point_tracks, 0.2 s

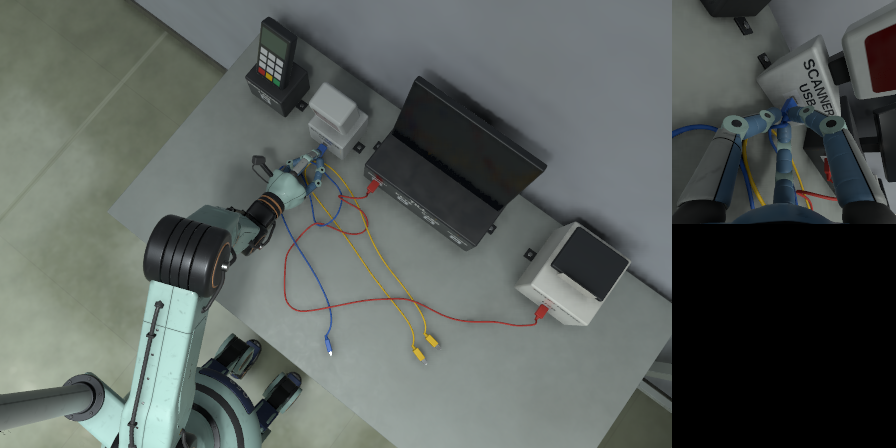R -49 -152 1205, 57 -68 46, 79 29 -54, 10, tips 0 -12 148, 12 7 148, -11 6 147. Base. Camera 1199, -2 -17 -99
0: (282.0, 191.5, 1.151)
1: (309.0, 156.2, 1.213)
2: (318.8, 159.1, 1.197)
3: (0.000, -0.012, 0.148)
4: (0.012, 0.007, 0.148)
5: (-0.011, 0.006, 0.147)
base: (0.000, 0.000, 0.000)

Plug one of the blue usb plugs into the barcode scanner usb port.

0: (282.3, 191.3, 1.151)
1: (310.0, 156.3, 1.213)
2: (318.4, 158.7, 1.199)
3: (0.000, -0.012, 0.146)
4: (0.012, 0.006, 0.147)
5: (-0.005, 0.003, 0.147)
